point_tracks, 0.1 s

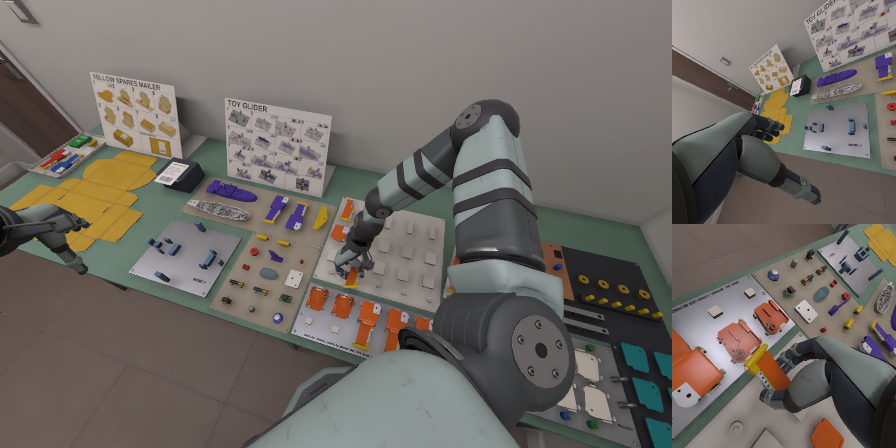R 49 147 726, 35 74 57, -90 10 42, 32, tips 13 14 104, 20 58 105, 5 58 105, -8 36 47. L -425 35 416, 0 58 81, 52 69 -50, 81, tips 13 10 103, 18 -89 104, 3 -89 105, -11 -90 102. Base. Head -31 54. Camera 748, 0 -58 -81
0: (337.4, 245.3, 0.657)
1: (360.2, 273.6, 0.715)
2: (343.5, 274.0, 0.737)
3: (0.013, 0.014, 0.104)
4: (0.020, 0.058, 0.105)
5: (0.005, 0.058, 0.105)
6: (-0.008, 0.036, 0.047)
10: (1.2, 195.7, 0.319)
11: (79.7, 267.9, 0.391)
12: (78.9, 223.3, 0.441)
13: (0.013, 0.010, 0.103)
14: (0.018, -0.089, 0.104)
15: (0.003, -0.089, 0.105)
16: (-0.011, -0.090, 0.102)
base: (0.000, 0.000, 0.000)
head: (-0.549, 0.948)

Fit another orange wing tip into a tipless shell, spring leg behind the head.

0: (328.2, 261.4, 0.636)
1: (353.0, 290.3, 0.688)
2: (340.9, 291.3, 0.704)
3: (0.015, 0.036, 0.099)
4: (0.019, 0.048, 0.102)
5: (0.005, 0.048, 0.101)
10: (0.6, 195.6, 0.318)
11: (79.4, 267.8, 0.391)
12: (78.6, 223.1, 0.441)
